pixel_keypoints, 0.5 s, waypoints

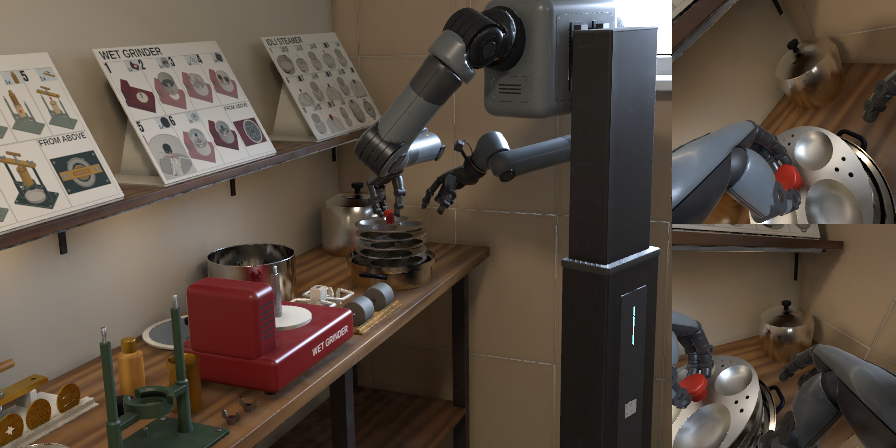R 261 -45 2371, -49 87 -4, -31 -13 94, 41, tips 18 3 123, 27 87 125, 6 35 76, -13 40 67. L 140 -33 2313, 12 99 11, 68 0 -73, 29, tips 17 -25 123, 26 -70 124, 6 -69 124, -13 -40 61. Base. Camera 1473, -4 -97 -22

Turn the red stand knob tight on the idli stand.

R619415500t500500500i499500500m500500500r500500500 L554410501553480501554478500t500488497i500506499m500507498r500499496 B500500500
